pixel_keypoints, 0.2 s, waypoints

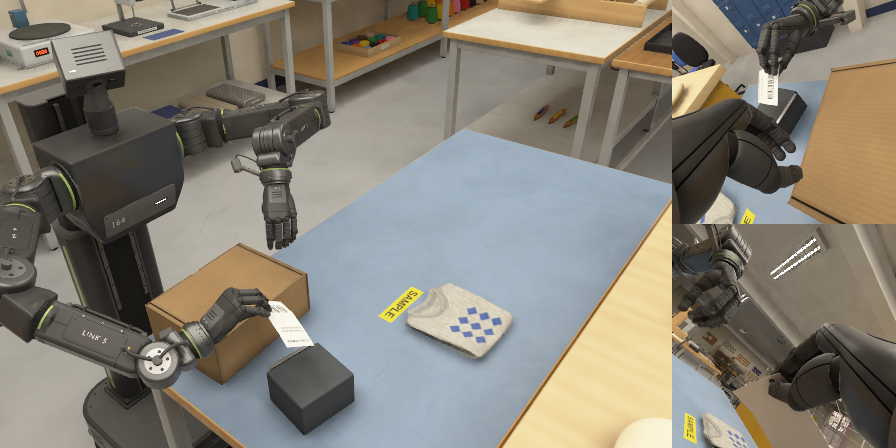R -136 145 1057, 73 6 68, 30 -92 -24, 0, tips 13 34 104, 18 43 106, 3 43 104, -10 41 102, -23 39 92. L -130 34 1205, -5 84 54, -18 -53 83, 14, tips 12 -26 104, 18 -52 106, 3 -53 105, -11 -52 102, -23 -55 91. Base. Camera 882, -4 -84 -55

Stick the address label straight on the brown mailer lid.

R356610516412611516414596517t501508497i499493497m500500500r500498499l500500500 L435447500435516502437531498t500500500i500500500m500500501l500500500 B500500500
